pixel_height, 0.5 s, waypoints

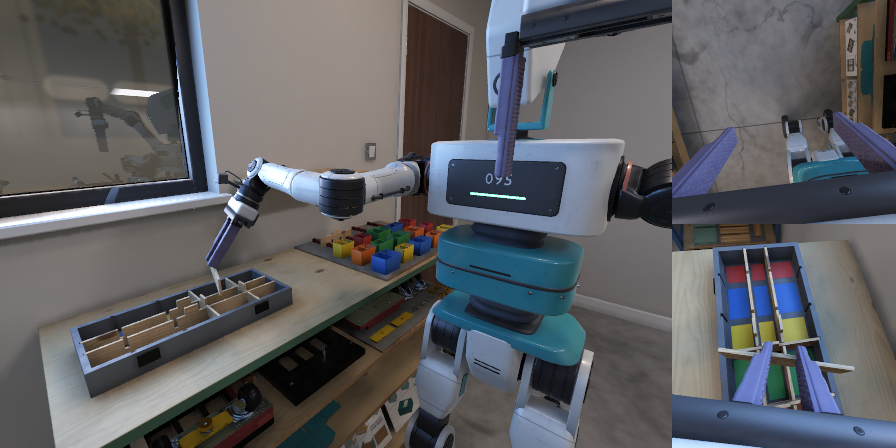R -320 290 744, -50 83 -26, -47 0 88, 31. L 235 30 299, 0 100 0, -73 0 69, 128. Base. Camera 443, 0 26 97, 100 2 0

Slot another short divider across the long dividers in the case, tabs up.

R167280138497467499489 L583167413 B500500500
